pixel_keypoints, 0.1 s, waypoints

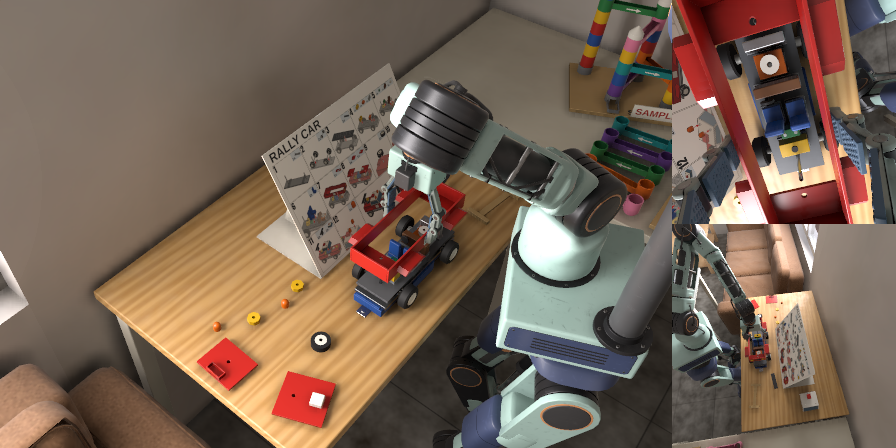R 149 -4 1361, -1 69 72, 77 47 -43, 91. Base. Camera 1138, 1 -69 -73

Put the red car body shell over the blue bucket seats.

R581430505555479503595514506 B500500500
